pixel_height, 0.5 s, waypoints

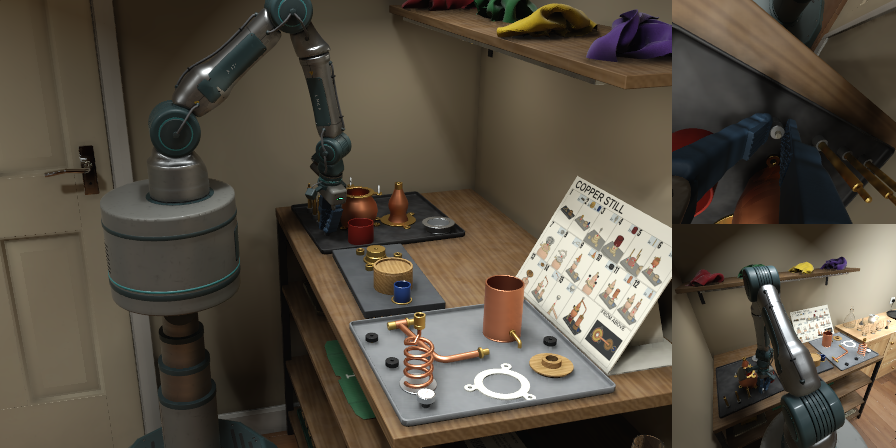R -43 795 2057, -11 97 21, -46 -24 85, 16. Base. Camera 825, -1 36 93, 100 2 0

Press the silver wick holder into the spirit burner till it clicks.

R325219047500500500492
